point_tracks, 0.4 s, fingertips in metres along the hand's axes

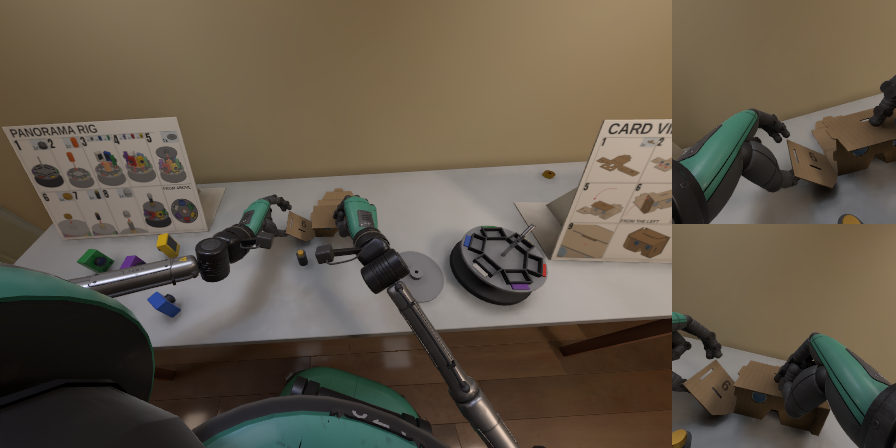R 3 -23 556, -39 2 92, 10 -99 6, 0, tips 21 44 80, 18 43 123, 6 43 75, -10 40 66, -22 39 60. L -132 -12 592, 46 14 88, 13 97 -22, 50, tips 15 -14 124, 24 -79 126, 6 -79 125, -10 -40 66, -22 -39 59. Base. Camera 508, -3 -63 -78
0: (360.1, 210.4, 0.445)
1: (335.9, 217.8, 0.555)
2: (336.7, 209.8, 0.556)
3 thumb: (0.021, 0.044, 0.080)
4 index: (0.018, 0.043, 0.123)
5 middle: (0.006, 0.043, 0.075)
6 ring: (-0.010, 0.040, 0.066)
7 little: (-0.022, 0.039, 0.060)
10: (248.9, 209.6, 0.487)
11: (286.1, 231.2, 0.584)
12: (283.9, 205.8, 0.600)
13 thumb: (0.015, -0.014, 0.124)
14 index: (0.024, -0.079, 0.126)
15 middle: (0.006, -0.079, 0.125)
16 ring: (-0.010, -0.040, 0.066)
17 little: (-0.022, -0.039, 0.059)
base: (0.000, 0.000, 0.000)

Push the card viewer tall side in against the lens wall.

0: (359.8, 212.8, 0.454)
1: (336.3, 220.4, 0.564)
2: (337.1, 212.5, 0.565)
3 thumb: (0.022, 0.045, 0.081)
4 index: (0.019, 0.036, 0.119)
10: (264.1, 199.0, 0.466)
11: (299.9, 223.3, 0.564)
12: (297.3, 197.3, 0.579)
13 thumb: (0.015, -0.015, 0.124)
